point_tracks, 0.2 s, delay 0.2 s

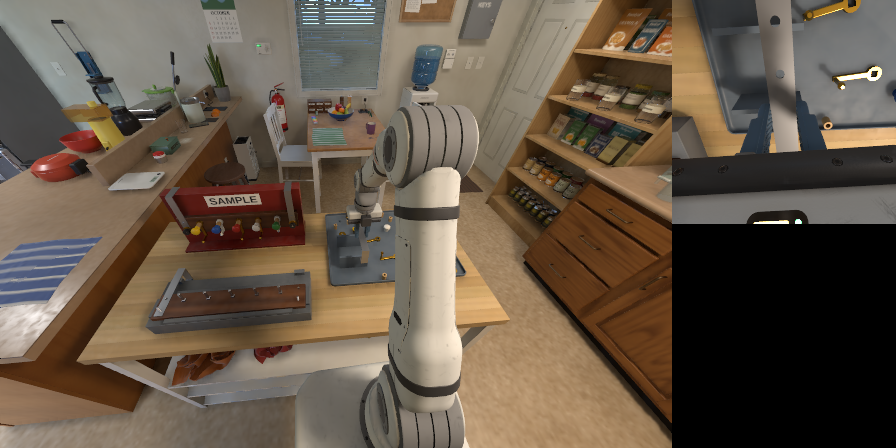R 93 36 814, 0 73 68, 99 -8 9, 24. Base. Camera 731, 0 -73 -68
0: (363.4, 207.0, 0.732)
1: (354.5, 233.4, 0.812)
2: (366.4, 232.4, 0.816)
base: (0.000, 0.000, 0.000)

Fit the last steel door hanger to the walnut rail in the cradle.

0: (355.8, 208.8, 0.717)
1: (351.1, 235.9, 0.795)
2: (356.0, 234.0, 0.802)
